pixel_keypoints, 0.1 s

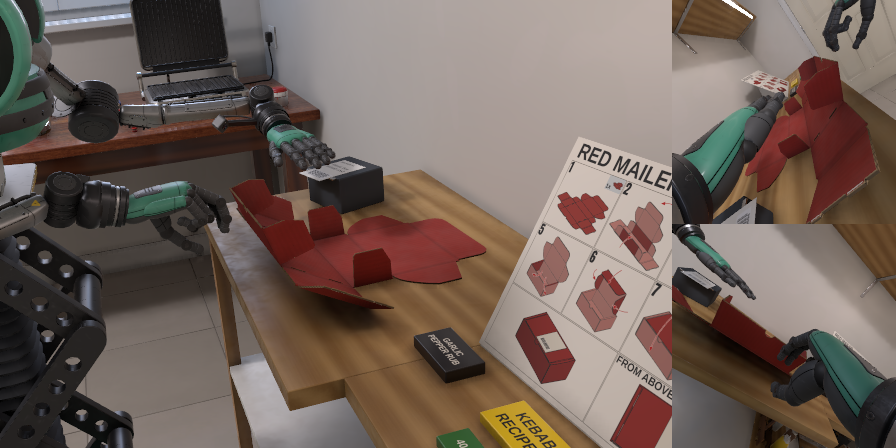R -196 17 1179, 60 65 46, 73 -69 3, 35, tips 15 22 124, 24 72 126, 6 72 125, -9 40 66, -21 39 60. L -73 -67 1439, 27 96 -7, -34 16 93, 29, tips 56 -104 74, 27 -143 97, 5 -153 102, -18 -145 98, -40 -123 85. Base. Camera 543, -8 -93 -36

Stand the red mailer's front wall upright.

R320422503360522502386486503t500500500i500500500m500500500l500500500 L443355500457450502465441499t501500500i500500500m500500500r500500500 B500500500
